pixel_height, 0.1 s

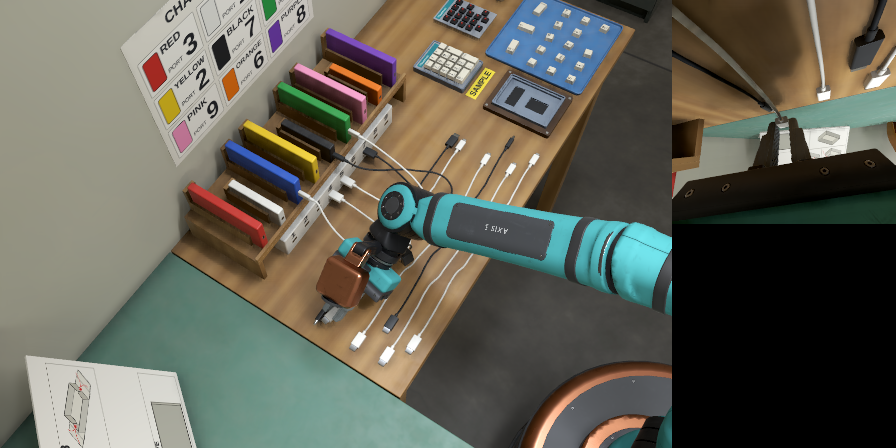R -76 1153 471, -59 63 -50, 69 7 -72, 15. Camera 1199, -6 87 49, 100 6 0

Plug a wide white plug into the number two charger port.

R333299067502515515485
